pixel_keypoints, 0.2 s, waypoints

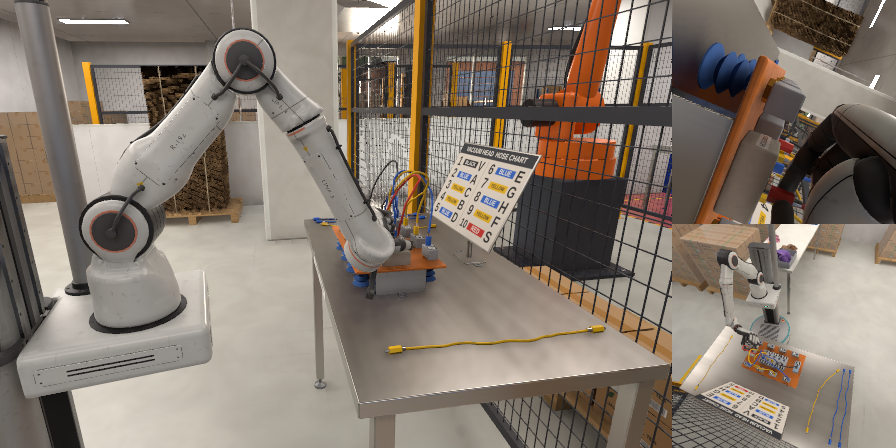R 177 44 1087, 76 5 65, -61 -28 74, 0, tips 24 51 154, 26 79 157, 9 64 89, -15 61 79, -32 59 72. Base. Camera 1368, -1 -96 -28

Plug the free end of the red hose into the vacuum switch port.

R533523502566526502561523502t504522490i505478486m500500500r501500500l501500500 B500500500
